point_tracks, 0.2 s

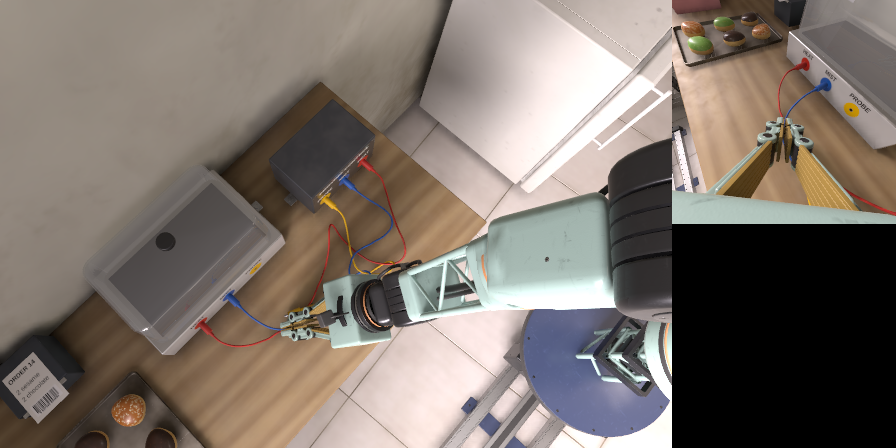R -90 216 1024, -63 30 71, -14 -95 27, 2. Camera 1085, 0 -26 -97
0: (327.3, 317.2, 0.938)
1: (292.2, 331.9, 1.021)
2: (290.9, 321.4, 1.027)

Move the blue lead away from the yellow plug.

0: (326.6, 323.9, 0.940)
1: (291.3, 339.0, 1.023)
2: (290.3, 320.6, 1.033)
